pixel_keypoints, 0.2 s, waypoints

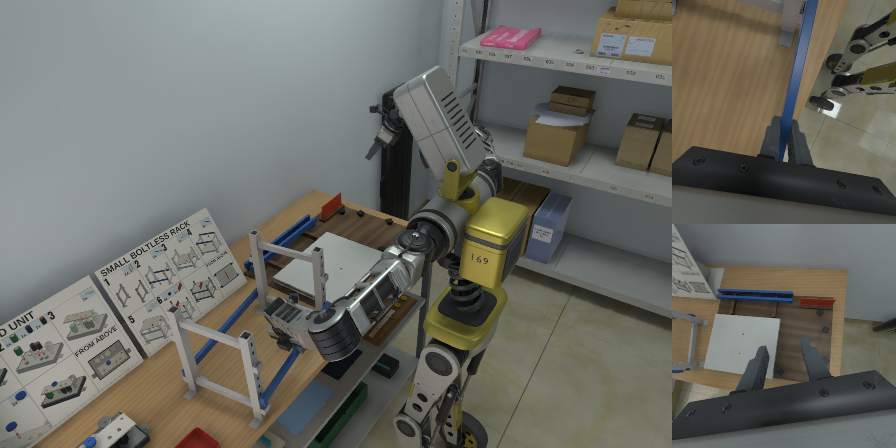R 123 -250 1747, -50 62 60, 28 -54 80, 44. L -104 346 1387, 18 61 77, 90 21 -37, 12. Base. Camera 1943, -3 -83 -55

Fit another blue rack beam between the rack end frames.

R553355500 L450654503464684504458681501 B500500500
